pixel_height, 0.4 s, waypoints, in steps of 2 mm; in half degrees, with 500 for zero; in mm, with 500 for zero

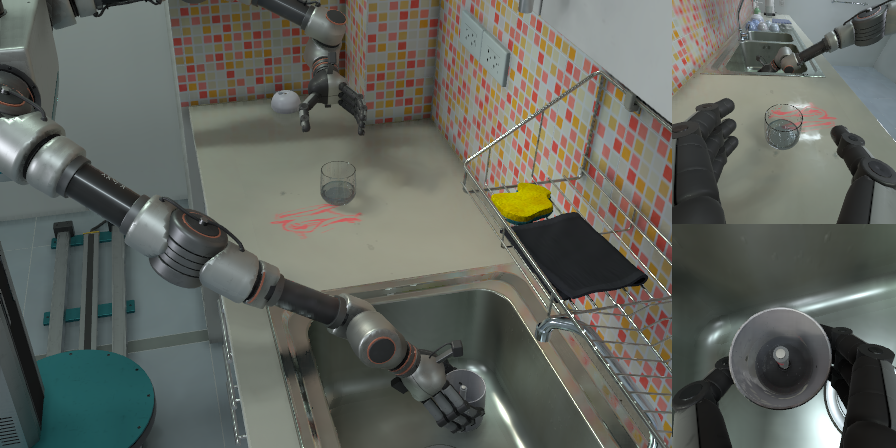R 234 1084 992, 72 69 7, 6 4 -100, 77, tips 0 -50 145, 23 38 147, 0 45 146, -23 44 147. L -2 804 1523, 12 33 -94, -99 1 -13, 103, tips 0 61 145, 23 -60 147, 0 -60 147, -23 -59 147. Camera 1791, 0 57 82, 100 0 0

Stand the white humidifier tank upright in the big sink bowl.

R462398353500500500507t500497500i500504500m500504500r500504500 L333123494500500500501t500500500i500500500m500500500r500500500
